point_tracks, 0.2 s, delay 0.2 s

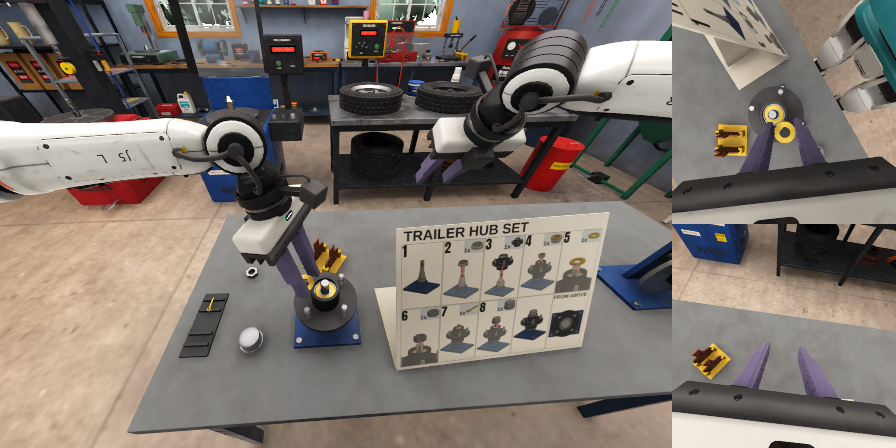R 218 -106 498, -3 22 97, 100 -3 3, 50. L -52 104 412, 23 77 60, -31 64 -70, 36. Base. Camera 1338, 0 -74 -67
0: (464.8, 145.1, 0.381)
1: (417.4, 175.8, 0.497)
2: (448.4, 174.9, 0.499)
10: (282.1, 230.8, 0.341)
11: (300.2, 292.5, 0.393)
12: (312.3, 267.7, 0.432)
base: (0.000, 0.000, 0.000)

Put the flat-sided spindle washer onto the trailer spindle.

0: (464.9, 145.1, 0.381)
1: (417.4, 175.8, 0.496)
2: (448.4, 175.0, 0.499)
10: (309.4, 224.0, 0.349)
11: (317.1, 286.0, 0.400)
12: (334.2, 268.8, 0.428)
